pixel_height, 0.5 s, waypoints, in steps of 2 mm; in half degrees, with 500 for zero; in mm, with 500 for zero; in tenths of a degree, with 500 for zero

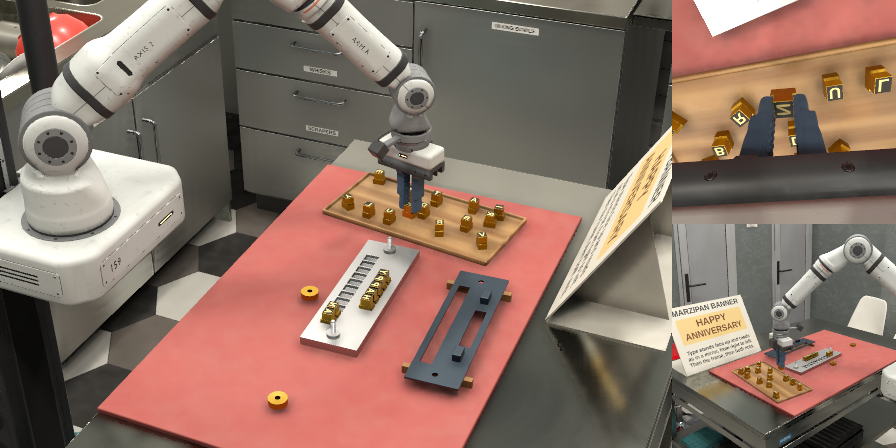R 112 1034 1713, 1 100 0, -79 1 62, 15. Base. Camera 1982, -1 53 85, 100 2 0

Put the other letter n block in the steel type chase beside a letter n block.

R383224481500488500494
